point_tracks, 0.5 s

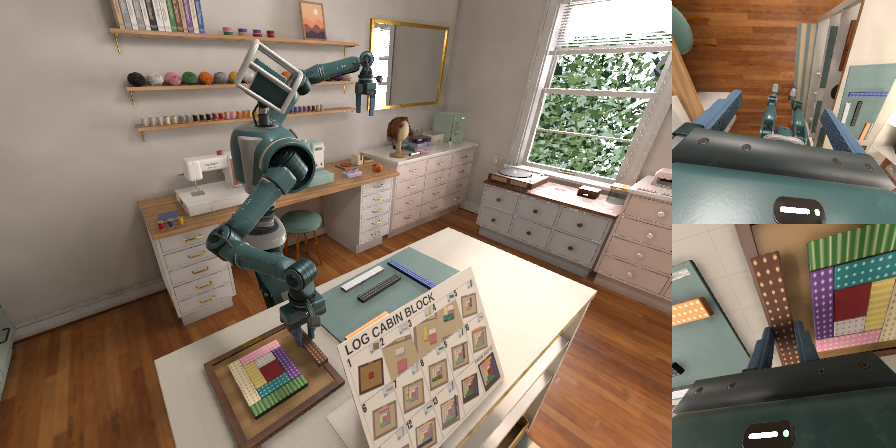R -83 303 821, 0 89 46, -79 28 -55, 29. L 130 -511 1394, 0 89 45, 41 41 -81, 110. Base. Camera 1555, 0 -89 -45
0: (301.8, 301.7, 0.766)
1: (311.5, 332.1, 0.834)
2: (296.0, 340.9, 0.807)
10: (364.8, 81.5, 1.340)
11: (371.0, 112.2, 1.341)
12: (357.0, 109.0, 1.447)
base: (0.000, 0.000, 0.000)

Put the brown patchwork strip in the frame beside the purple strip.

0: (290.7, 309.6, 0.747)
1: (300.3, 340.7, 0.814)
2: (286.2, 348.7, 0.790)
10: (364.8, 81.4, 1.340)
11: (371.0, 112.2, 1.341)
12: (357.0, 109.0, 1.447)
